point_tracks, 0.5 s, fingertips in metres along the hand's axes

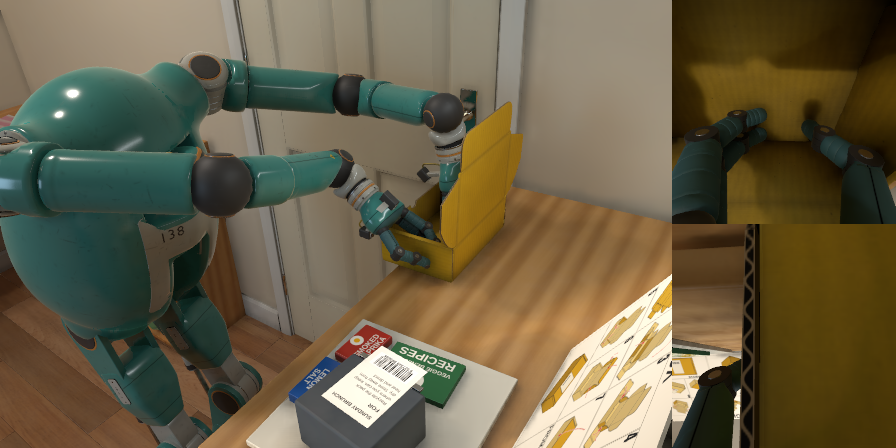R 163 59 1026, 70 69 -18, 61 -45 65, 7, tips 0 -13 144, 12 11 145, -12 10 145. L 261 7 1123, 28 89 36, 61 -46 64, 36, tips 0 27 146, 12 -25 146, -12 -26 146. Base. Camera 1503, -9 -86 -51
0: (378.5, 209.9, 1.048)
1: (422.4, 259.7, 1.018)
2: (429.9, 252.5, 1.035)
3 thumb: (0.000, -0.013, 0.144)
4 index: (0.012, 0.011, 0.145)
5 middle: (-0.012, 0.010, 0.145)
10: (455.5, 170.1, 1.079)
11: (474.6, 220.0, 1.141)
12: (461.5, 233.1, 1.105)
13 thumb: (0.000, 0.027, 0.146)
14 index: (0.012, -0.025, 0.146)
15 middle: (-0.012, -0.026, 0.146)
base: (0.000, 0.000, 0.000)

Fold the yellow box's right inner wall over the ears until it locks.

0: (379.9, 216.2, 1.054)
1: (424.3, 265.1, 1.025)
2: (430.0, 259.6, 1.038)
3 thumb: (0.000, -0.008, 0.143)
4 index: (0.012, 0.010, 0.145)
5 middle: (-0.012, 0.007, 0.144)
10: (455.2, 177.8, 1.084)
11: (475.2, 225.2, 1.151)
12: (459.0, 241.8, 1.108)
14 index: (0.012, -0.050, 0.150)
15 middle: (-0.012, -0.026, 0.147)
